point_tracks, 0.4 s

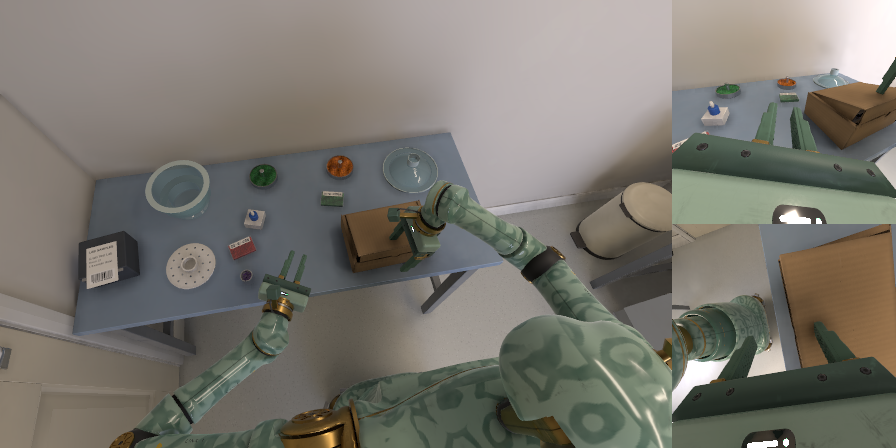R 161 70 887, -33 55 77, -21 -83 51, 80. L -96 85 870, 24 -79 56, 95 32 4, 20. Base. Camera 945, 1 -45 -89
0: (423.8, 224.4, 0.795)
1: (405.2, 268.6, 0.861)
2: (393.1, 233.7, 0.913)
10: (280.1, 301.9, 0.803)
11: (304.0, 259.9, 0.871)
12: (288.5, 254.7, 0.869)
base: (0.000, 0.000, 0.000)

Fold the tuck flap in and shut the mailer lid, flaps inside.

0: (423.9, 236.8, 0.818)
1: (404.9, 276.5, 0.892)
2: (392.9, 241.1, 0.936)
10: (240.7, 310.4, 0.786)
11: (264.3, 268.8, 0.869)
12: (248.2, 262.4, 0.857)
